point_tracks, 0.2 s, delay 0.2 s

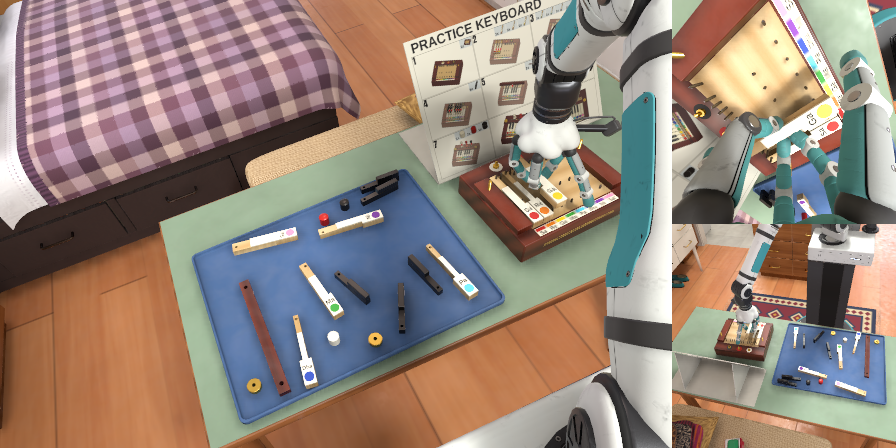R 376 -89 949, 16 62 77, -90 42 -15, 14, tips 0 -16 147, 94 -30 143, 9 12 147, -9 11 146, -93 -30 143. Base. Camera 826, -13 -63 -77
0: (547.5, 125.7, 0.858)
1: (544.9, 171.6, 0.952)
2: (529.7, 179.0, 0.947)
3: (0.000, -0.016, 0.147)
4: (0.094, -0.030, 0.143)
5: (0.009, 0.012, 0.147)
6: (-0.009, 0.011, 0.146)
7: (-0.093, -0.030, 0.143)
base: (0.000, 0.000, 0.000)

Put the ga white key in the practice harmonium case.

0: (546.5, 130.0, 0.864)
1: (541.2, 176.6, 0.957)
2: (532.3, 181.0, 0.954)
3: (0.000, -0.008, 0.144)
4: (0.094, -0.031, 0.143)
5: (0.009, 0.007, 0.145)
6: (-0.009, 0.006, 0.144)
